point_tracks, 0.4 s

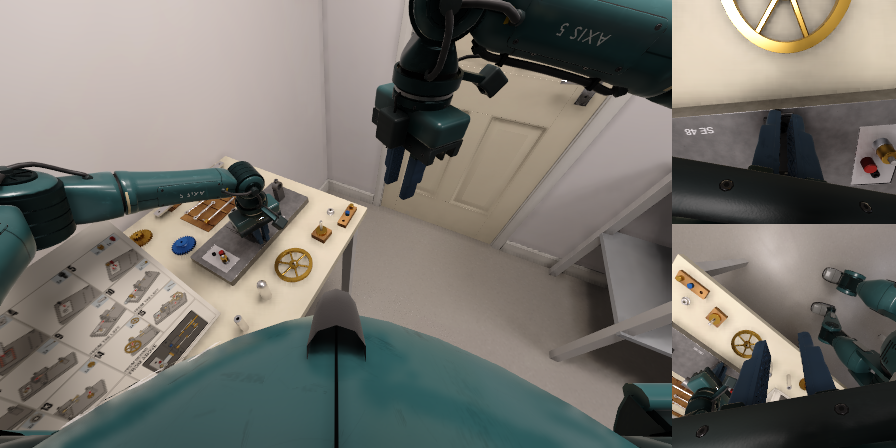R 94 -61 377, -1 65 76, 47 67 -57, 28. L -198 36 690, -6 60 80, -75 50 -43, 9. Base. Head 0 50. Camera 593, 0 -64 -77
0: (419.6, 98.4, 0.285)
1: (389.1, 172.4, 0.390)
2: (408.9, 191.3, 0.363)
10: (252.8, 207.5, 0.595)
11: (257.0, 239.3, 0.684)
12: (266.3, 233.7, 0.696)
base: (0.000, 0.000, 0.000)
head: (0.001, 0.874)

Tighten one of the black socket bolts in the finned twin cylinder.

0: (419.3, 98.4, 0.286)
1: (388.9, 172.4, 0.391)
2: (408.8, 191.2, 0.364)
10: (254.7, 205.6, 0.599)
11: (257.4, 241.1, 0.681)
12: (267.5, 229.8, 0.706)
